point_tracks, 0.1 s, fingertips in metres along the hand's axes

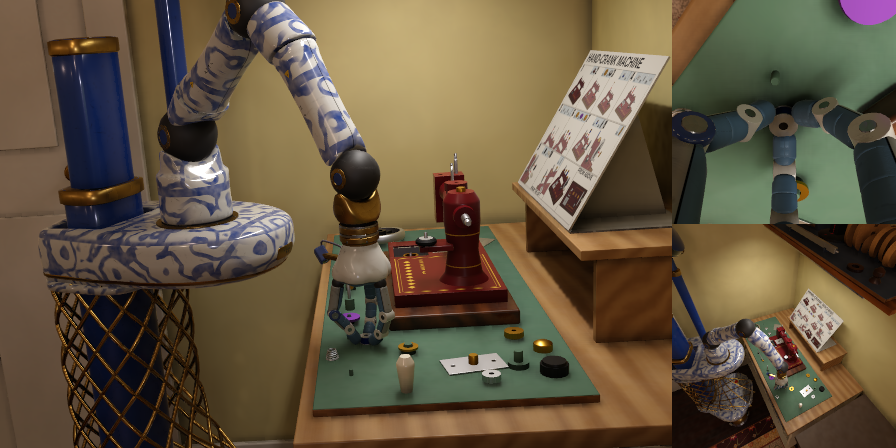R 47 171 1248, 7 97 23, 97 -12 21, 15, tips 0 -16 146, 13 8 146, -14 9 146. Base. Camera 482, -7 -97 -23
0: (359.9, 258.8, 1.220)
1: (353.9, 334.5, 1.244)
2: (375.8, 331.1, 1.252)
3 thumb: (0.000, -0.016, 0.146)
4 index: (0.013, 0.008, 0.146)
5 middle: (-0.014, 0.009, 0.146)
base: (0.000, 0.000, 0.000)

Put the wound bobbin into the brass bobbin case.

0: (359.8, 257.7, 1.220)
1: (358.5, 332.7, 1.245)
2: (371.2, 330.7, 1.250)
3 thumb: (0.000, -0.007, 0.142)
4 index: (0.003, 0.002, 0.141)
5 middle: (-0.004, 0.003, 0.141)
